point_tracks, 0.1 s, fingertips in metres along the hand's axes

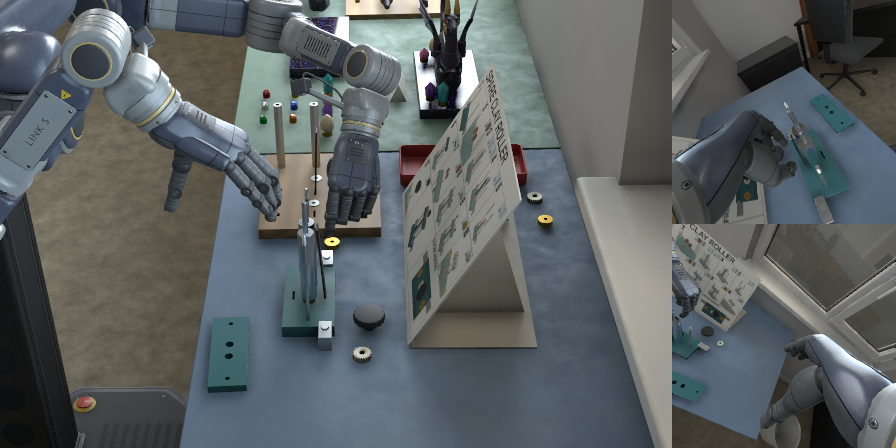R -135 -26 1313, 3 83 56, 100 -1 -3, 96, tips 15 -12 123, 21 106 124, 4 106 125, -13 107 122, -28 104 102. L -9 -4 1699, -23 82 52, 1 -54 84, 15, tips 15 -26 124, 15 -68 125, 7 -43 74, -10 -40 66, -21 -39 59. Base. Camera 1100, -3 -83 -56
0: (211.0, 110.5, 1.245)
1: (170.8, 201.5, 1.315)
2: (269.4, 200.1, 1.312)
3 thumb: (0.015, -0.012, 0.123)
4 index: (0.021, 0.106, 0.124)
5 middle: (0.004, 0.106, 0.125)
6 ring: (-0.013, 0.107, 0.122)
7 little: (-0.028, 0.104, 0.102)
10: (347.6, 153.2, 1.636)
11: (329.0, 214.5, 1.713)
12: (328.6, 226.7, 1.684)
13 thumb: (0.015, -0.026, 0.124)
14 index: (0.015, -0.068, 0.125)
15 middle: (0.007, -0.043, 0.074)
16 ring: (-0.010, -0.040, 0.066)
17 little: (-0.021, -0.039, 0.059)
base: (0.000, 0.000, 0.000)

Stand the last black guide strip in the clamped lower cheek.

0: (211.0, 110.6, 1.245)
1: (170.7, 201.6, 1.314)
2: (269.4, 200.2, 1.311)
16 ring: (-0.010, -0.040, 0.065)
17 little: (-0.022, -0.039, 0.059)
